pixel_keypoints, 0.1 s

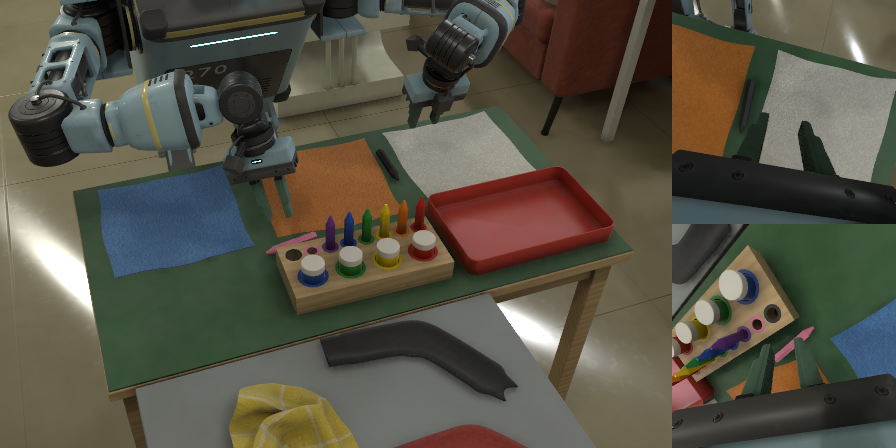R -99 -22 1327, 24 85 47, -97 17 20, 25. L 171 -205 1528, -14 49 86, 94 -22 27, 37. Base. Camera 1731, 1 -75 -67

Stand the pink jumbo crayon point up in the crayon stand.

R422387499454478500430481504 B500500500
